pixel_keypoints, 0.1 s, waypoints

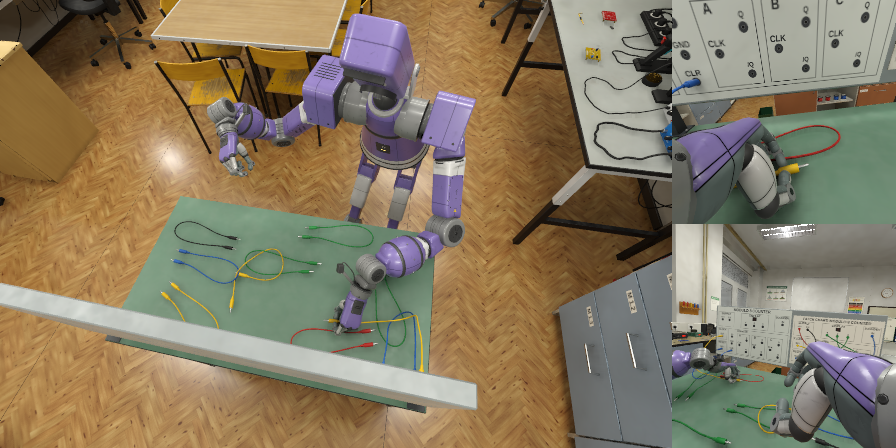R -274 -159 1005, 51 75 42, -20 57 -79, 10, tips 18 29 106, 18 65 108, 6 43 74, -10 40 66. L -4 308 990, -45 50 74, 2 -82 57, 1, tips 18 -34 107, 20 -55 109, 6 -44 67, -10 -40 60. Base. Camera 1018, -4 -49 -87

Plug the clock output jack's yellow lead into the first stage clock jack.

R389376500415420504410428496t500499501i500501500m500500500r500500500 L517627491498641489498647494t501489494i502511493m500500497r500500498 B500500500
